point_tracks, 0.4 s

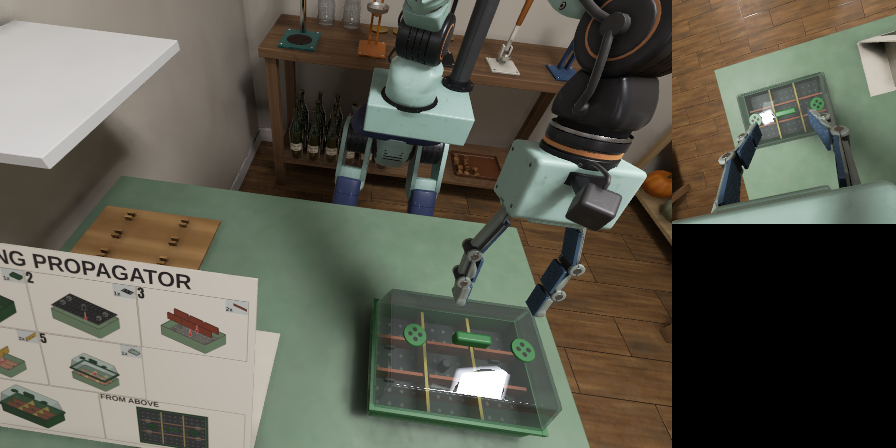R 204 87 395, -10 83 54, -99 -14 2, 83. Base. Camera 584, 7 -65 -76
0: (544.8, 210.3, 0.330)
1: (541.9, 299.3, 0.394)
2: (458.4, 287.5, 0.396)
base: (0.000, 0.000, 0.000)

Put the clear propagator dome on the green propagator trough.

0: (571.6, 167.4, 0.298)
1: (564.9, 271.3, 0.363)
2: (471.2, 258.3, 0.366)
